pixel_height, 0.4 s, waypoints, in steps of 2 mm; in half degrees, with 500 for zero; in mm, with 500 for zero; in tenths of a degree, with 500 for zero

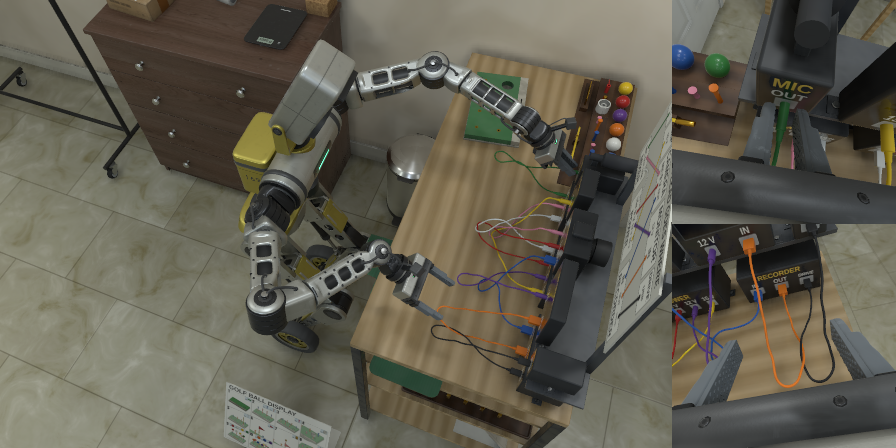R 166 1279 581, 77 55 -33, -39 0 -92, 85. L 562 1303 978, 69 67 -28, -38 0 -92, 19. Base. Camera 2292, -6 84 53, 100 7 0

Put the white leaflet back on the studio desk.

R482293525493499485525 L564162502500500499540
